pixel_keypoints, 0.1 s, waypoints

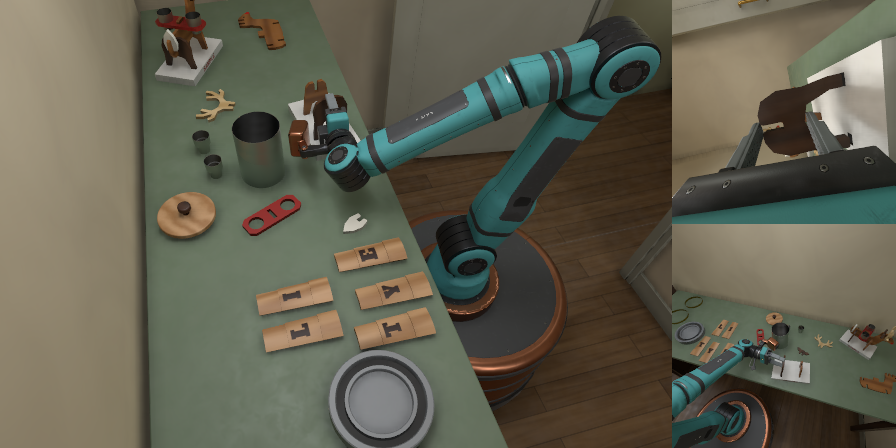R -13 -281 1228, -18 -71 68, 4 68 73, 60. Camera 894, 0 -62 -78

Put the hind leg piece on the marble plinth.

R502374502493313506494350500
